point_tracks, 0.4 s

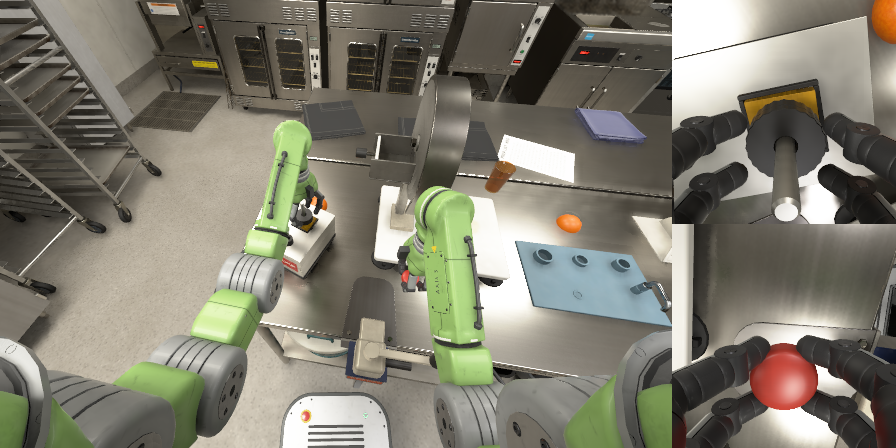R 184 131 658, 0 60 80, 1 80 -60, 15, tips 19 -15 146, 18 15 146, -18 17 145, -18 -17 146. L -94 -31 779, 0 60 80, 69 -58 43, 45, tips 18 31 147, 18 -30 146, -18 -31 147, -18 31 147. Base. Head 0 53. Camera 765, 0 -60 -80
0: (422.6, 251.1, 0.563)
1: (408.7, 270.0, 0.669)
2: (411.2, 283.0, 0.648)
3: (0.019, -0.015, 0.146)
4: (0.018, 0.015, 0.146)
5: (-0.018, 0.017, 0.145)
6: (-0.018, -0.017, 0.146)
10: (298.2, 182.8, 0.684)
11: (311.0, 206.3, 0.794)
12: (294.2, 218.9, 0.765)
13: (0.018, 0.031, 0.147)
14: (0.018, -0.030, 0.146)
15: (-0.018, -0.031, 0.147)
16: (-0.018, 0.031, 0.147)
base: (0.000, 0.000, 0.000)
head: (-0.009, 0.921)

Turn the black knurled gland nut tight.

0: (420.8, 250.9, 0.562)
1: (407.7, 272.5, 0.664)
2: (409.2, 280.0, 0.652)
3: (0.017, 0.002, 0.137)
4: (0.023, -0.005, 0.139)
5: (-0.012, -0.009, 0.131)
6: (-0.010, 0.006, 0.137)
10: (294.0, 165.7, 0.631)
11: (308.4, 193.5, 0.741)
12: (290.2, 206.5, 0.713)
13: (0.019, 0.031, 0.147)
14: (0.018, -0.031, 0.146)
